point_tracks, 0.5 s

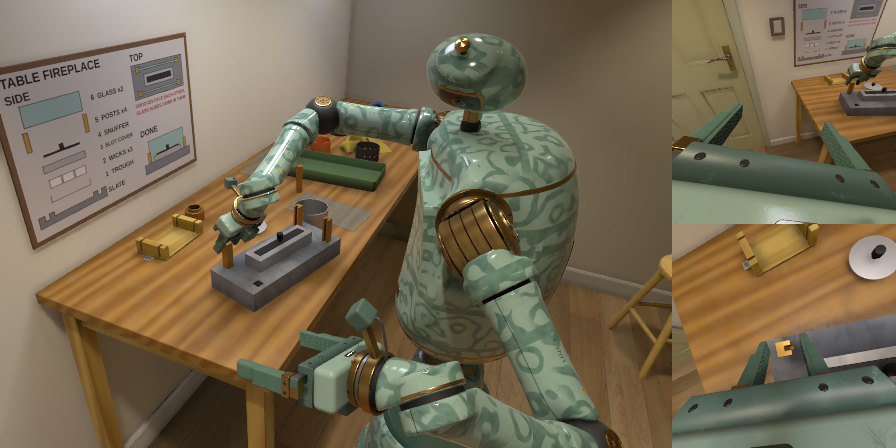R -263 47 1172, -48 55 69, 61 -36 71, 42. L -72 166 625, -83 -8 55, 56 -10 82, 110. Base. Camera 761, 6 -86 -50
0: (243.3, 214.7, 1.090)
1: (215.8, 247.7, 1.150)
2: (235.6, 237.7, 1.194)
10: (359.2, 375.8, 0.559)
11: (309.6, 337.4, 0.678)
12: (243.0, 370.1, 0.572)
base: (0.000, 0.000, 0.000)

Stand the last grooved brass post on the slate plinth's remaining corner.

0: (252.8, 185.2, 1.115)
1: (225.1, 221.2, 1.169)
2: (242.4, 211.4, 1.216)
10: (359.4, 375.8, 0.559)
11: (309.7, 337.3, 0.678)
12: (243.2, 370.0, 0.571)
base: (0.000, 0.000, -0.001)
